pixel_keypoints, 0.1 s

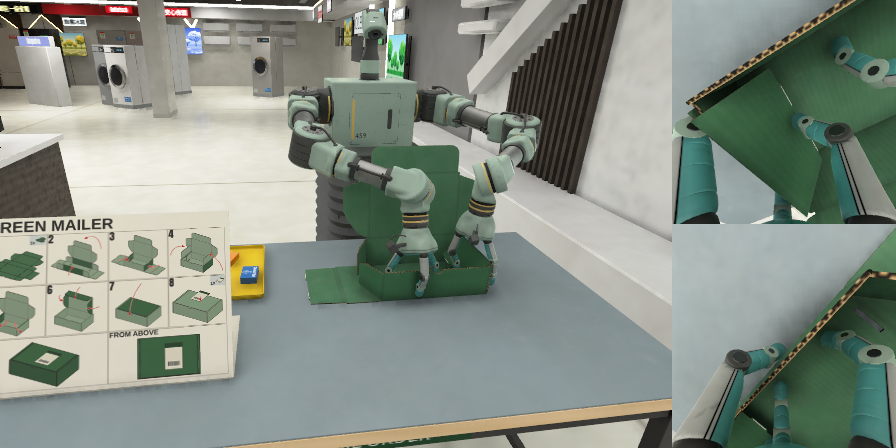R 192 155 998, 5 99 10, -24 -9 97, 62, tips 0 -6 146, 40 32 145, -53 25 147. L 327 105 1078, -11 89 44, -98 -2 -20, 94, tips 0 19 149, 62 -38 149, -61 -39 147. Base. Camera 553, 2 -92 -39

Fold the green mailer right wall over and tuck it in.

R577530509588611504572598510t500494503i496499502m495508501 L642499491612562496648561493t500485494i499503501m504507502 B500500500
